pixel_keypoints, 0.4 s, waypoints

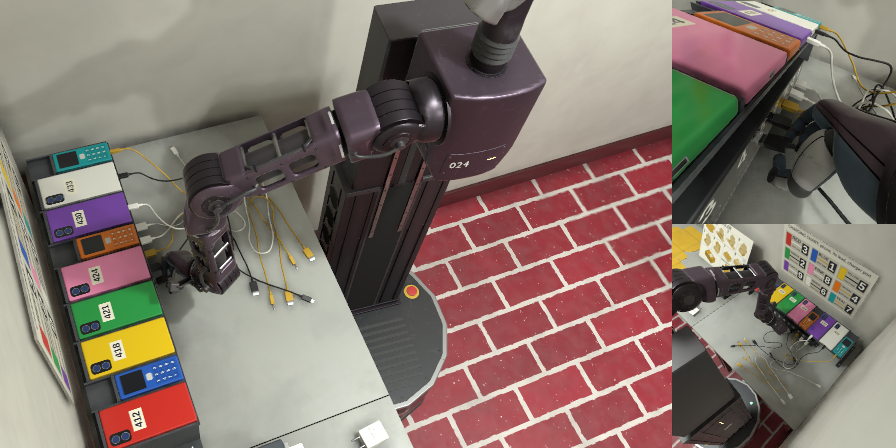R -361 123 1566, -50 59 63, -39 -81 44, 6, tips 15 26 91, 15 52 91, 5 36 58, -9 34 54, -18 34 48. Base. Camera 1450, 12 -52 -84

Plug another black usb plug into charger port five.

R360527499340585498336566500t500500500i500501500m500501509r500500500l501500500 B500500500
